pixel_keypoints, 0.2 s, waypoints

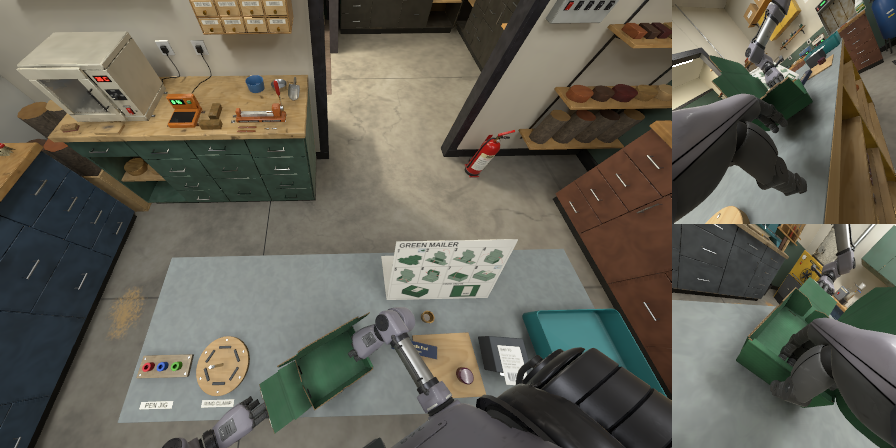R 91 450 805, -13 53 84, -84 40 -38, 26, tips 15 27 124, 22 68 125, 5 68 125, -12 42 62, -27 39 56. L -238 598 715, 35 22 91, -77 63 14, 80, tips 15 1 125, 25 -94 126, 5 -95 125, -11 -40 66, -27 -38 60. Base. Camera 973, 0 -46 -89

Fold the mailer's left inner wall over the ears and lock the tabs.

R534681501529678501517693492t500499500i500499501m500500500r500499504l500499503 L386826494404802493427777499t500500500i500500500m500500500r500500500l500500500 B500500500
